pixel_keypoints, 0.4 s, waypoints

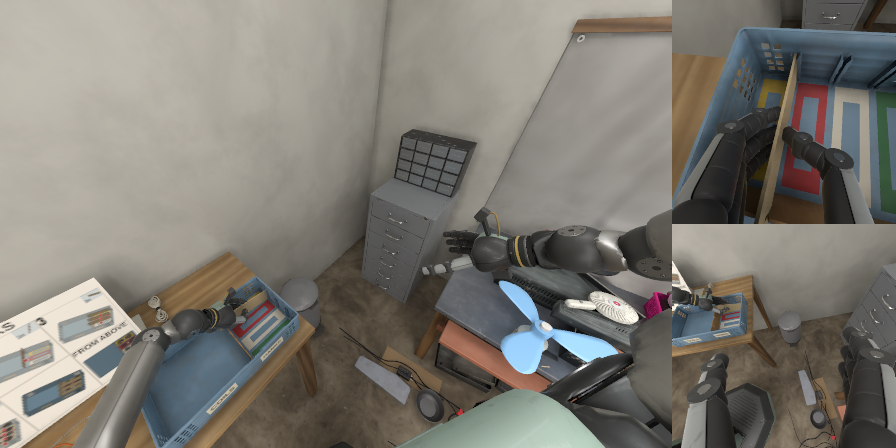R 256 76 550, -59 15 80, 70 -39 59, 126, tips 0 -75 145, 23 74 147, 0 74 147, -23 74 147. L -340 316 820, 26 21 94, 83 45 -32, 0, tips 0 6 141, 23 -9 148, 0 -9 147, -23 -9 146. Base. Camera 816, 0 -77 -64

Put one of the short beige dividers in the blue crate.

R658541501589567501614525501 L384628515411631504405624511t500503500i500497500m500497500r500497499 B500500500
